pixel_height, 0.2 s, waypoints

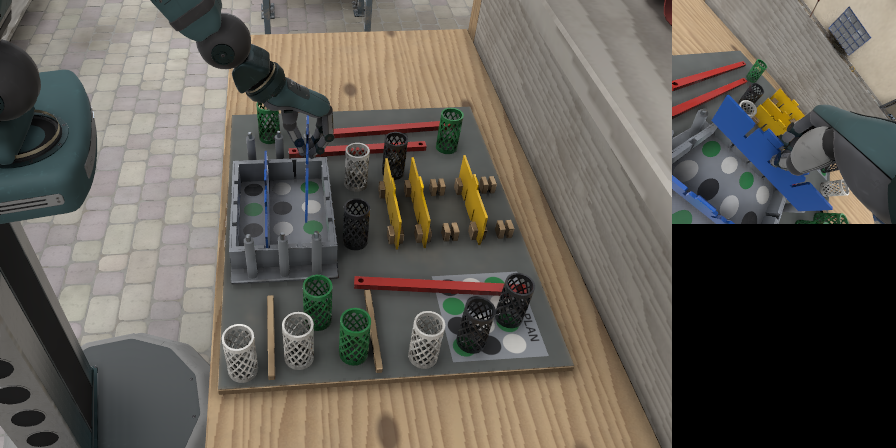R -36 659 824, 2 100 -4, 99 -1 14, 0, tips 15 40 125, 23 54 125, 5 52 126. Base. Camera 843, 1 71 70, 100 -2 0

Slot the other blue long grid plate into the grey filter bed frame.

R296160156500500501500t501516494i499494498m500490494 B500500500
